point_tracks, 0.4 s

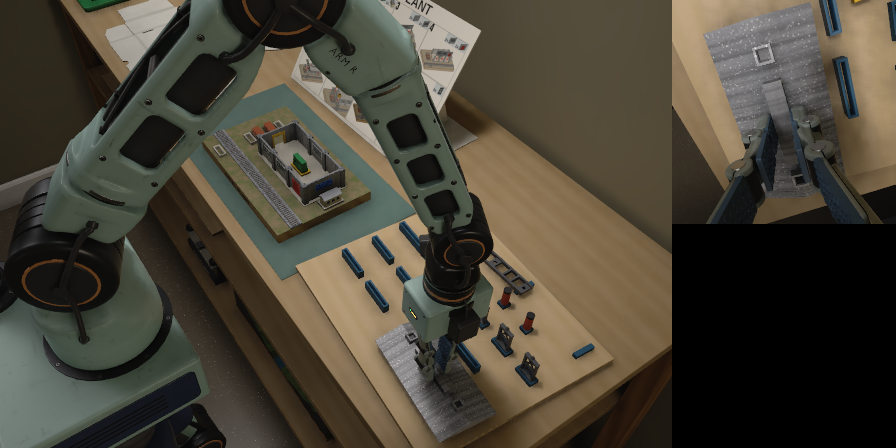R 141 198 924, 2 68 73, 90 -34 29, 15. Base. Camera 871, -2 -68 -73
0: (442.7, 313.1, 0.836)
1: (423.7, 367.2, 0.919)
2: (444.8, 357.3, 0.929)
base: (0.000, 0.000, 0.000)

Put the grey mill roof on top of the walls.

0: (446.6, 288.1, 0.799)
1: (431.1, 344.6, 0.883)
2: (443.6, 338.9, 0.889)
